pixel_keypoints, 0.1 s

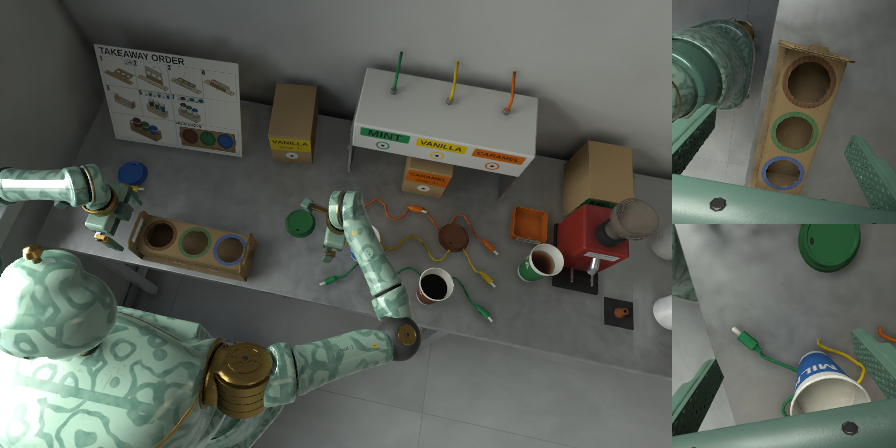R -14 36 1174, -18 33 93, 18 -91 36, 110. L -503 1 1088, -2 37 93, 21 -91 37, 110. Base. Camera 1277, 1 -37 -93

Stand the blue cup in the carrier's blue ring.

R521487500512550499519477501 L268467497302460498280537496 B500500500
